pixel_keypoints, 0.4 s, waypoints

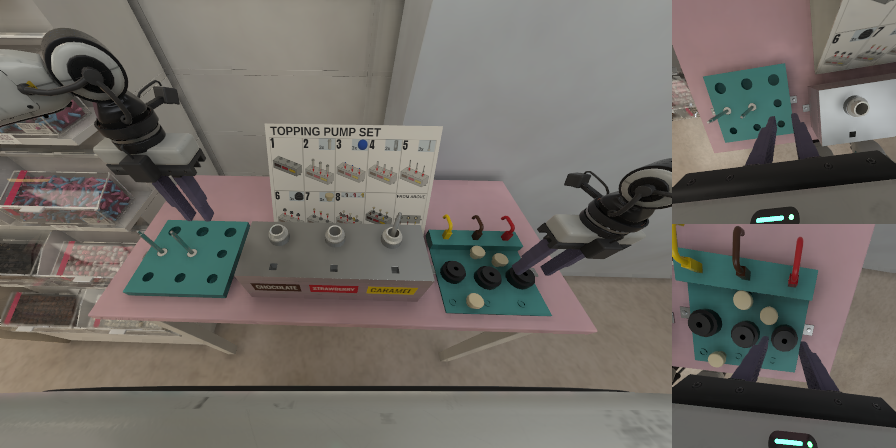R 457 103 518, 0 62 79, 100 3 -2, 56. L -283 -22 461, 1 61 79, 100 2 -3, 28. Base. Head 0 52. Camera 516, 0 -61 -79

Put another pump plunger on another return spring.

R739521500 L286433578339495563317494562 E500500
